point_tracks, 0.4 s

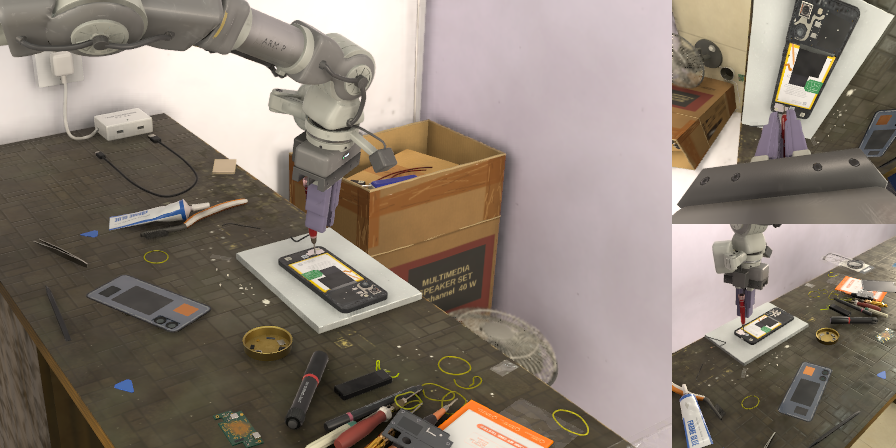R -22 -8 1336, -12 83 54, -50 42 -75, 10. Camera 667, 1 -89 -45
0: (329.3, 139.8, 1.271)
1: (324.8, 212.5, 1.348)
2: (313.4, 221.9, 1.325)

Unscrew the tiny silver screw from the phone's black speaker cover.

0: (328.6, 134.8, 1.265)
1: (324.0, 209.0, 1.339)
2: (314.2, 215.1, 1.324)
